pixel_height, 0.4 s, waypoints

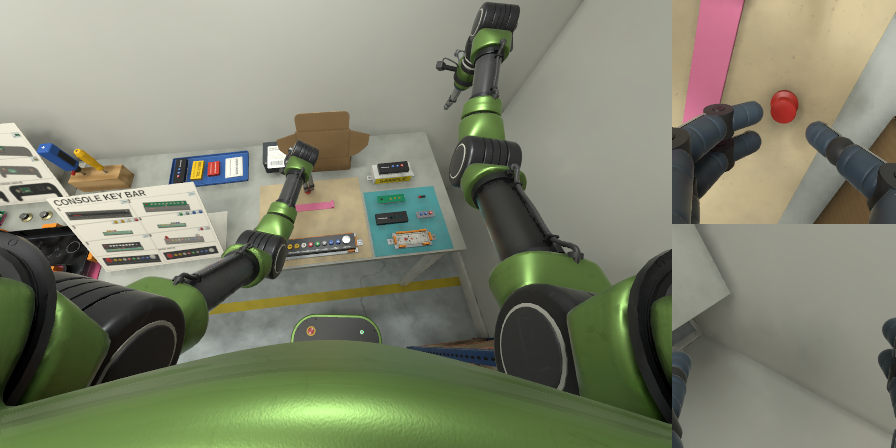R 374 527 753, 14 71 70, 14 -71 69, 126, tips 0 -75 146, 12 74 147, -12 74 147. L -119 835 574, 2 100 -5, -37 5 93, 29, tips 0 24 145, 12 -23 146, -12 -23 147. Camera 895, 0 90 43, 100 0 0

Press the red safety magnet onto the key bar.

R453080368t500500500i500500500m500500500 L306186036500500500501t500500500i500500500m500500500
